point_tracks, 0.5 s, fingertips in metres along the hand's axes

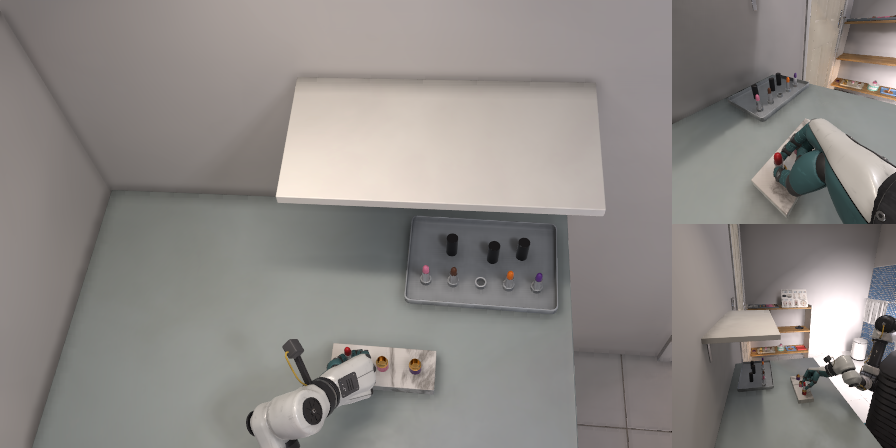R 24 247 1457, -5 -10 99, 97 -25 3, 1, tips 14 35 123, 17 58 125, 7 44 64, -10 41 58, -21 41 52. Base. Camera 1438, -10 -52 -85
0: (353.0, 374.6, 1.338)
1: (342.7, 356.9, 1.457)
2: (353.4, 354.1, 1.457)
3 thumb: (0.014, 0.035, 0.123)
4 index: (0.017, 0.058, 0.125)
5 middle: (0.007, 0.044, 0.064)
6 ring: (-0.010, 0.041, 0.058)
7 little: (-0.021, 0.041, 0.052)
base: (0.000, 0.000, 0.000)

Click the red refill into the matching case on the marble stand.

0: (354.0, 378.6, 1.351)
1: (343.8, 360.9, 1.470)
2: (354.2, 358.2, 1.471)
3 thumb: (0.021, 0.075, 0.101)
4 index: (0.025, 0.019, 0.100)
5 middle: (0.007, 0.045, 0.063)
6 ring: (-0.011, 0.042, 0.057)
7 little: (-0.021, 0.042, 0.051)
